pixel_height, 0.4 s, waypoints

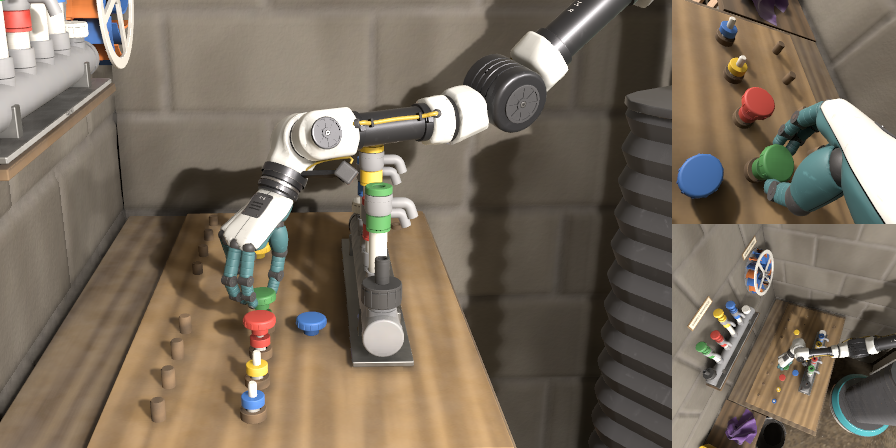R -107 481 1089, -1 100 -1, -63 -1 -77, 33, tips 14 22 124, 24 70 125, 6 70 124, -10 43 56, -22 41 51. Base. Camera 552, 0 33 94, 100 0 0

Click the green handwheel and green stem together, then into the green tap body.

R263304050501500498485t504537487i497480494m500483494r500500500l501500500 B500500500
